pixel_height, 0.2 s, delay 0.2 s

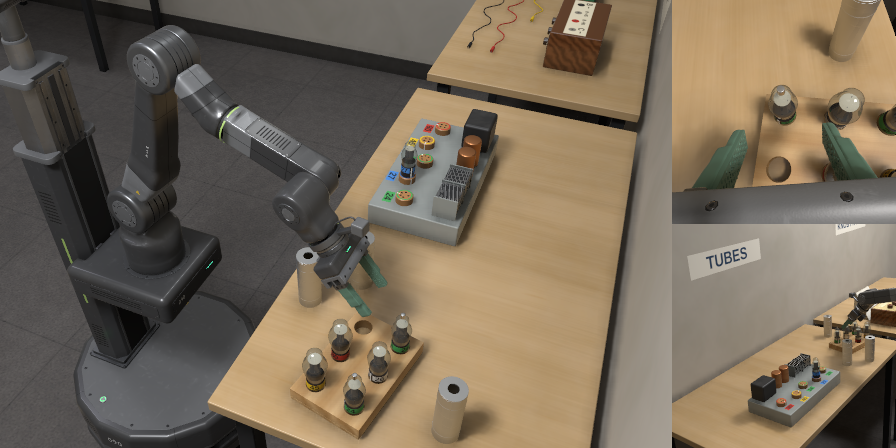R 61 879 796, 57 78 -26, -42 0 -91, 68. Base. Camera 1029, 0 66 75, 100 1 0

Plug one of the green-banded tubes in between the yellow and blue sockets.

R371297145500501500500 B500500500
